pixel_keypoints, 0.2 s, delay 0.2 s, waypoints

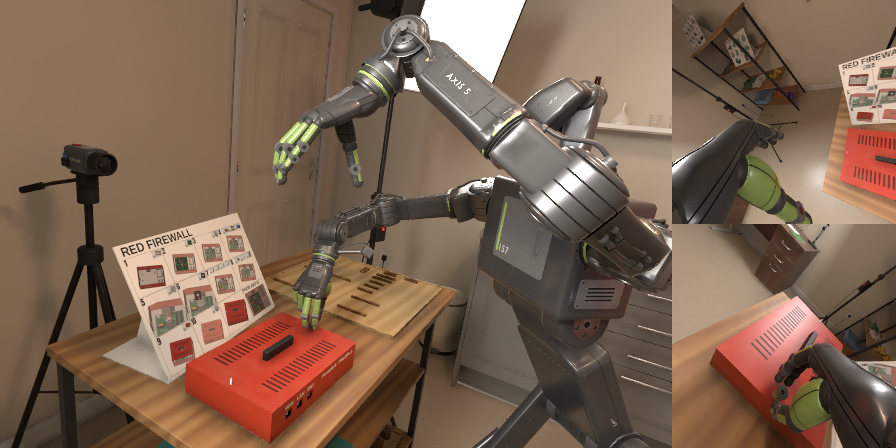R -50 232 994, -11 96 26, -33 22 -92, 26, tips 14 28 124, 24 66 126, 6 71 126, -9 40 62, -21 39 56. L -23 -70 618, -11 96 25, 97 4 25, 96, tips 15 12 123, 21 -106 124, 4 -106 125, -13 -107 122, -28 -104 102. Base. Camera 568, 11 -96 -25

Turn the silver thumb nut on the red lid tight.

R483573502480636498477647503t500500500i500500500m500496500r500500502l501499501 L492305501 B500500500
